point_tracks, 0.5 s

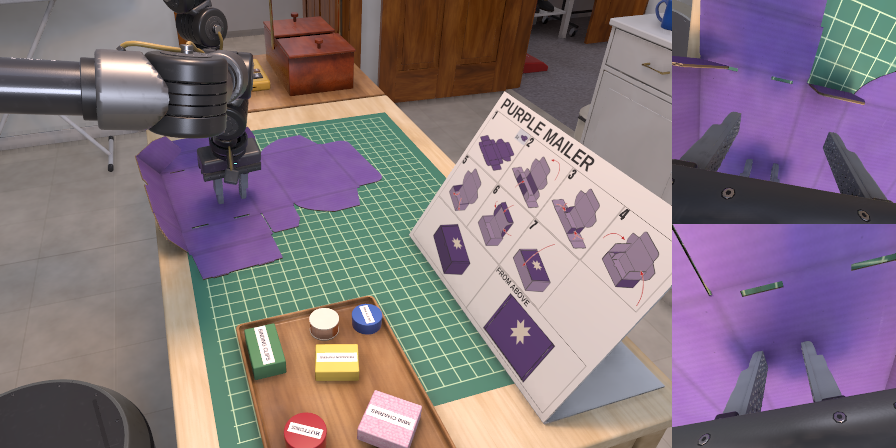R -211 -60 1129, -11 64 76, -91 24 -33, 36. L -253 -205 1176, 0 82 58, 92 -23 33, 84. Base. Camera 624, 0 -81 -58
0: (228.0, 148.8, 1.038)
1: (243.7, 190.0, 1.138)
2: (216.7, 196.2, 1.120)
10: (207.0, 69.5, 1.107)
11: (238.9, 120.9, 1.193)
12: (189.8, 129.7, 1.159)
base: (0.000, 0.000, 0.000)

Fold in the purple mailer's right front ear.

0: (228.5, 154.3, 1.046)
1: (243.8, 195.0, 1.146)
2: (216.9, 201.2, 1.127)
10: (153.2, 87.3, 1.057)
11: (199.3, 142.9, 1.125)
12: (132.4, 155.2, 1.082)
